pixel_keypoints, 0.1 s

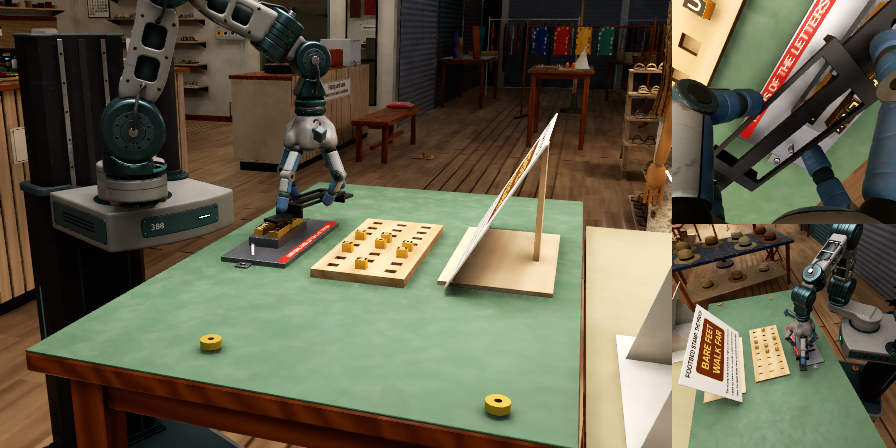R -48 -57 1393, 1 96 27, -84 -14 52, 55, tips 0 -37 157, 98 0 155, 0 37 157, -108 0 151. Base. Camera 400, 0 -96 -27

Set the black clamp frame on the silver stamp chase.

R453368479467463484441458474t500509498i500500500m500488496r500500500 B500500500
